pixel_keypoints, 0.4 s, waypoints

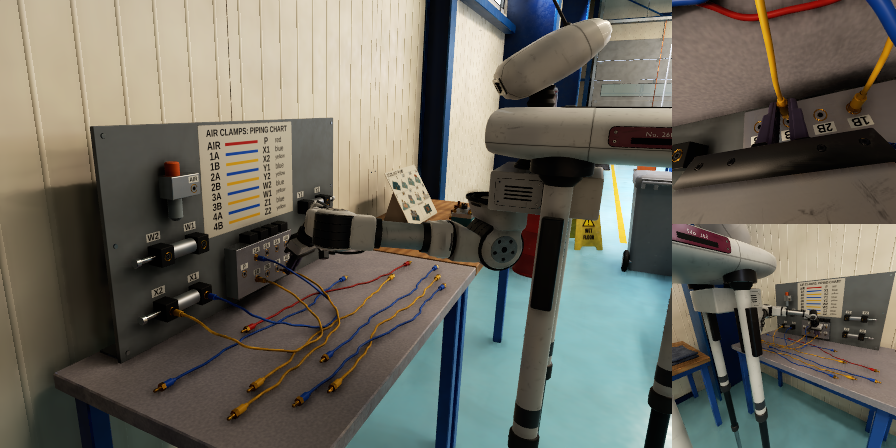R -146 144 1490, -44 78 43, -49 20 -85, 13. Base. Camera 1443, 1 -97 -24

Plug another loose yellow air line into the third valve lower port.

R463522507449563504445565511 B500500500
